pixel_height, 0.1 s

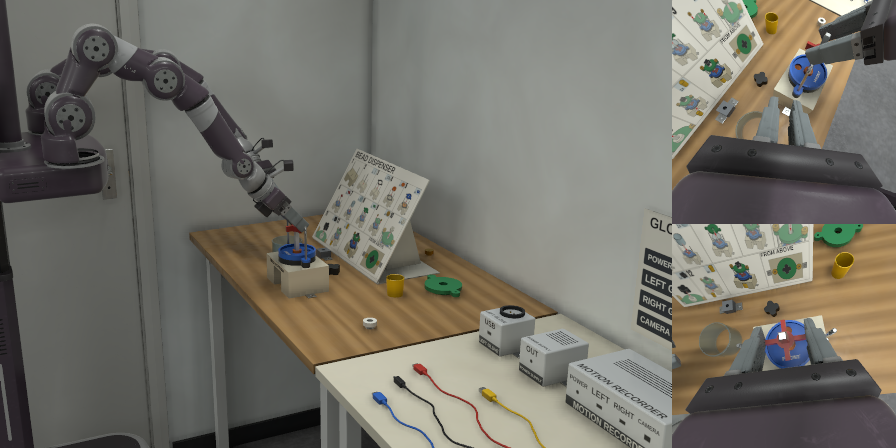R -100 633 2020, 62 73 28, 42 -1 -91, 55. L -165 618 2160, 55 65 -53, -70 1 -71, 18. Base. Camera 803, 0 30 95, 100 0 0

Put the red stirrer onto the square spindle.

R296230146500500500490 L275200185
